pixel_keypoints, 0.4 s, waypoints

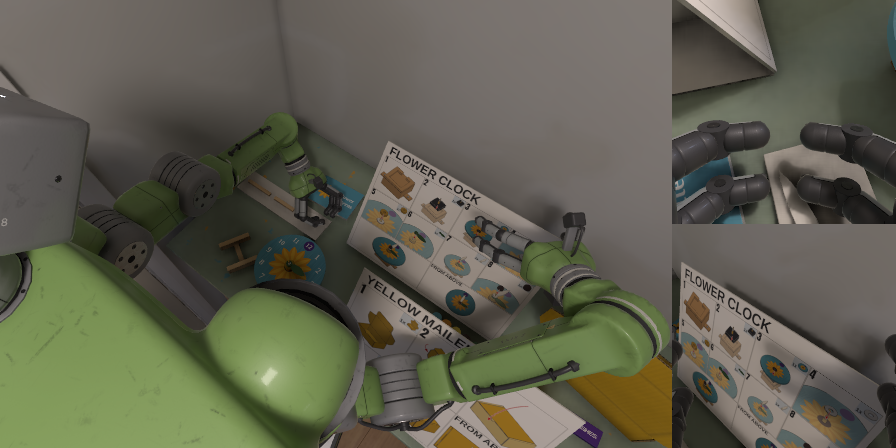R 313 10 706, -2 -45 89, 100 -4 0, 126, tips 18 -74 147, 18 74 147, -18 74 147, -18 -74 147. L -26 -10 1107, 42 82 39, -80 54 -27, 17, tips 18 16 131, 18 -16 131, -18 -16 131, -18 16 131. Base. Camera 991, -2 -48 -88

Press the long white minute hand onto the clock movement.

R722567499i500500500m500500500 L456427475466489498479476500t500502500i500497500m500497500r500503500 B500500500
